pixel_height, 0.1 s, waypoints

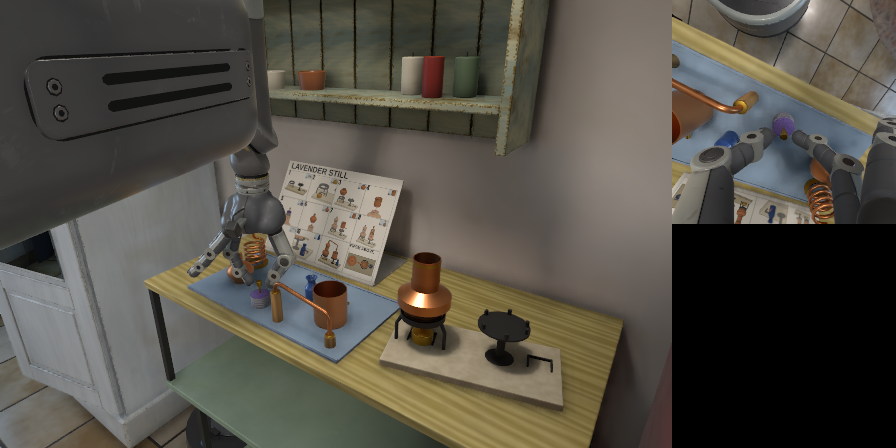R -158 415 759, -3 100 1, -96 -3 26, 24, tips 0 -26 175, 30 121 160, 0 21 178, -30 123 158. Base. Camera 484, -1 38 93, 100 2 0

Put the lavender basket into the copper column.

R258275070500501500501t500501500i500503497m500502500r500502498 B500500500
